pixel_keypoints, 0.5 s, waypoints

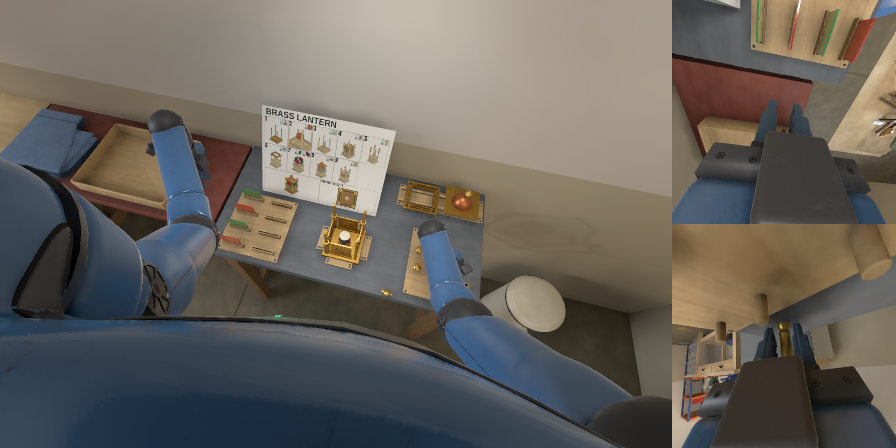R 366 194 925, 47 76 45, 71 -63 33, 26. L -404 -133 920, -1 45 89, -26 86 -43, 22. Base. Camera 940, 0 -45 -89

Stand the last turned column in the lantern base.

R616538416623591423632575424 B500500500
